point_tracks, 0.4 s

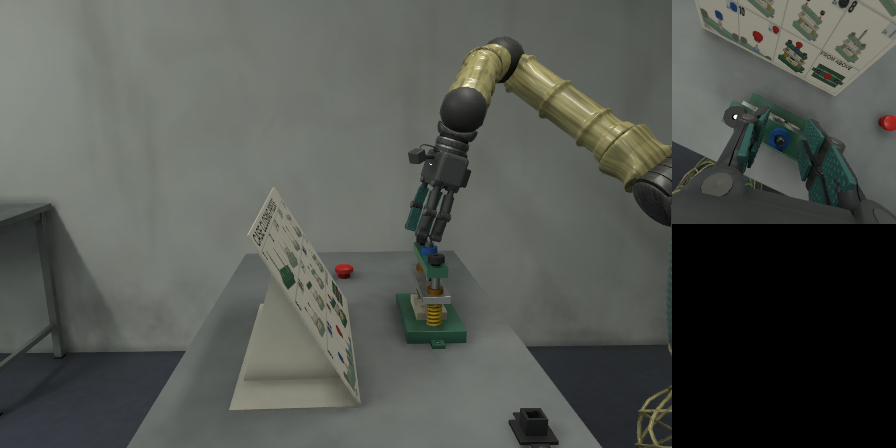R 172 5 1036, -29 94 16, -20 -22 95, 46. Camera 439, -2 -97 -22
0: (443.6, 166.2, 1.017)
1: (430.0, 229.8, 1.004)
2: (417.7, 222.1, 1.067)

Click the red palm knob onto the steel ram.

0: (430.9, 150.1, 1.041)
1: (417.8, 212.1, 1.030)
2: (407.4, 205.5, 1.094)
